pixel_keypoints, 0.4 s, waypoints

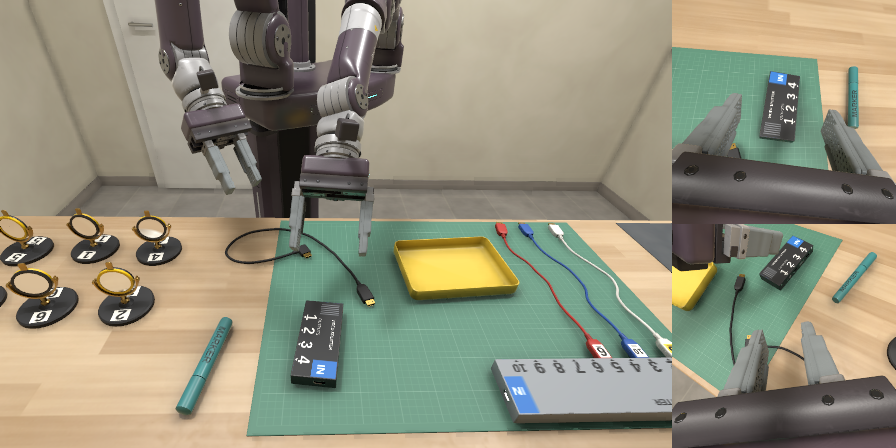R -154 -70 584, 43 90 -5, -77 34 -54, 36. L -10 28 501, -9 97 -24, -99 -8 7, 84. Camera 1305, 3 -81 -58

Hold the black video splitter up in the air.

R381393563 L498467570
